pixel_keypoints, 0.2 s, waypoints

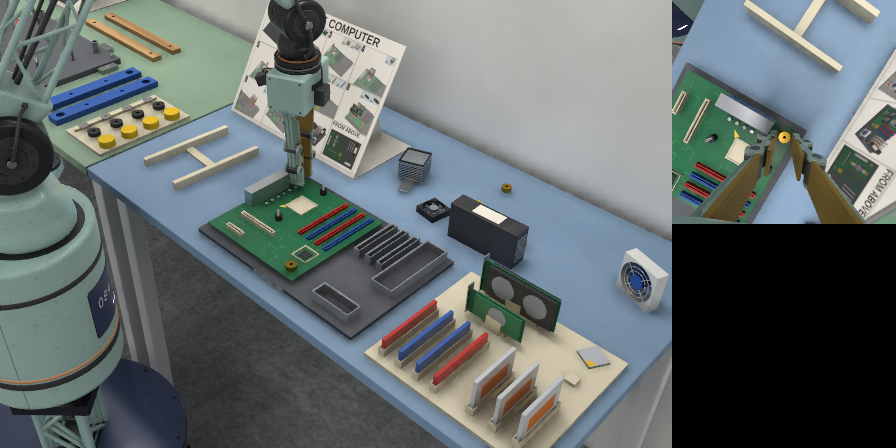R -74 -114 1641, -1 79 61, 39 -56 73, 28. Base. Camera 1744, 1 -79 -61

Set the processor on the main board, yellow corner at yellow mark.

R463340498 B500500500
